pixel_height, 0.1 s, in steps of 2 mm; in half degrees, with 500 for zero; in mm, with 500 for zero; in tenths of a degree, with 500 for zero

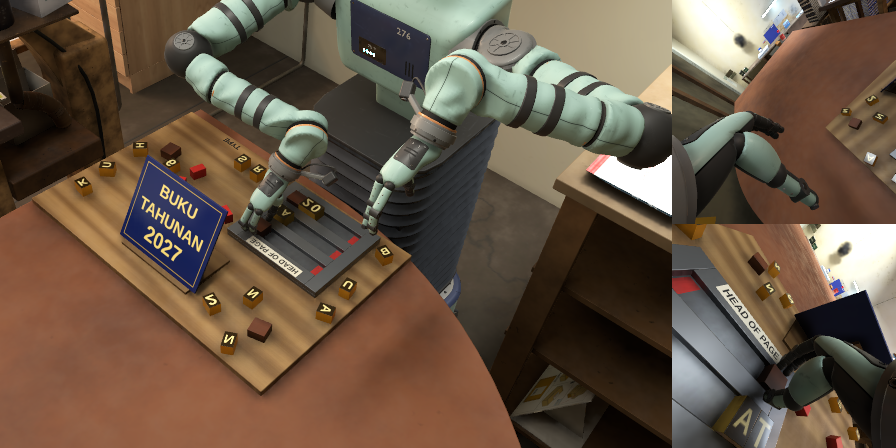R -61 983 966, -13 98 13, -67 1 -75, 31, tips 13 17 105, 18 60 105, 4 61 105. L 139 701 736, 0 100 0, 64 0 76, 81, tips 13 10 103, 18 -89 104, 3 -90 105. Base. Camera 1771, 6 71 70, 100 -9 0

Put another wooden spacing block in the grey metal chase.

R260219398500500500513t500495500i500508500m500505500 L389206535
